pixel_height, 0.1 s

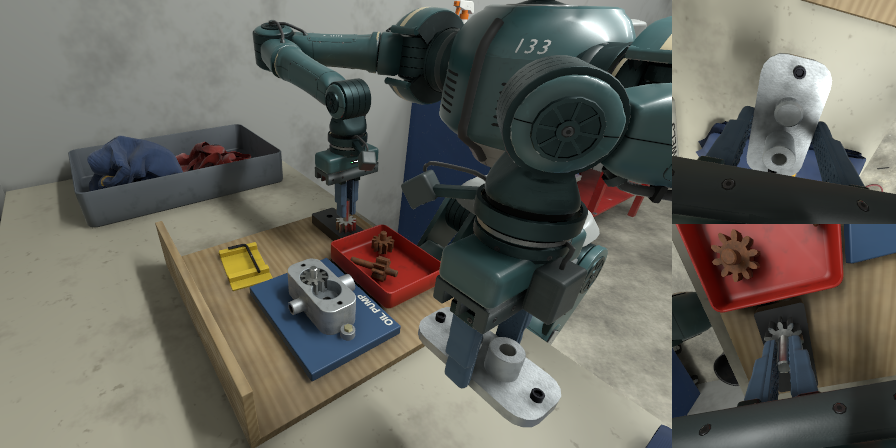R 23 353 650, 1 100 2, -83 1 -56, 11. L 134 268 231, 0 100 -1, 83 0 55, 58. Base. Camera 432, 0 51 86, 100 -1 0

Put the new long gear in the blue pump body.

R345205087500500500489 L484350165500500500490 B500500500
